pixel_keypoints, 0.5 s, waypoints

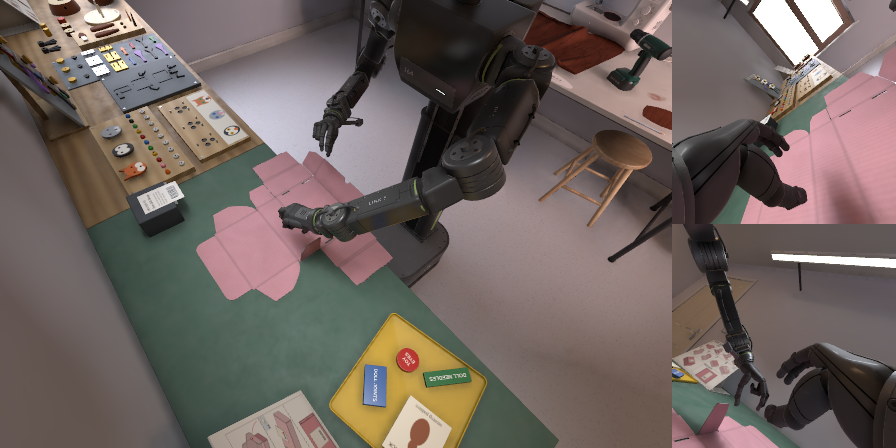R -28 -216 959, -17 98 -8, -21 -12 -97, 35, tips 13 16 104, 20 63 105, 6 63 105, -8 34 55, -18 32 50. L -112 -1 894, -30 39 87, 80 60 1, 49, tips 12 -9 105, 20 -70 106, 5 -70 105, -8 -34 56, -18 -33 50. Base. Camera 1629, 4 -56 -83

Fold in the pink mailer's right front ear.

R497314617486367651478362653t500500500i500500500m500500500l500500499 L468469500468509500448487500t500499500i500499500m500500500r500499500l501500500 B500500500
